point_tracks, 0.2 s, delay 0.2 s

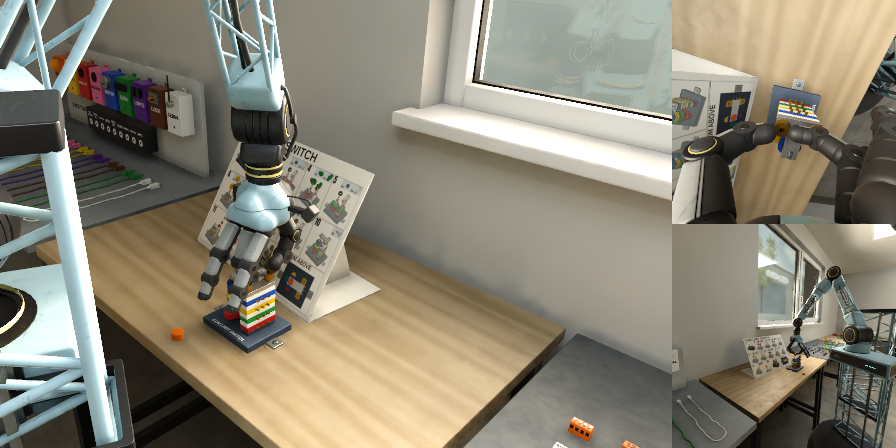R -121 85 1020, -3 90 43, -56 34 -76, 14, tips 0 -22 158, 30 115 165, 0 16 160, -30 117 163. Camera 636, 3 -90 -43
0: (264.0, 209.0, 0.968)
1: (271.8, 267.9, 1.032)
2: (259.3, 275.8, 1.007)
3: (0.000, -0.022, 0.158)
4: (0.030, 0.115, 0.165)
5: (0.000, 0.016, 0.160)
6: (-0.030, 0.117, 0.163)

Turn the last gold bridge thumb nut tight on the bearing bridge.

0: (263.0, 209.2, 0.968)
1: (270.4, 271.7, 1.020)
2: (258.9, 272.2, 1.018)
3: (0.000, -0.015, 0.155)
4: (0.030, 0.106, 0.171)
5: (0.000, 0.007, 0.156)
6: (-0.030, 0.107, 0.170)
